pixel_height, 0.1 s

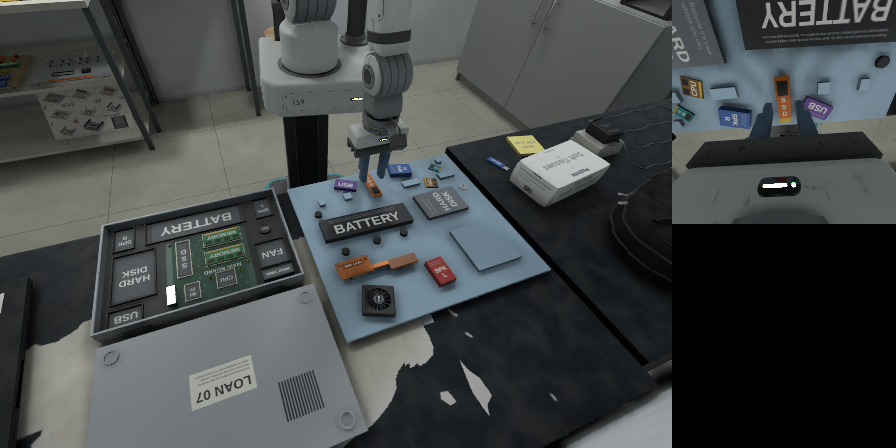R 96 482 559, 0 100 0, -94 0 -35, 32. Base. Camera 536, 3 76 65, 100 -3 0

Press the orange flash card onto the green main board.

R372174050500500499500 B500500500
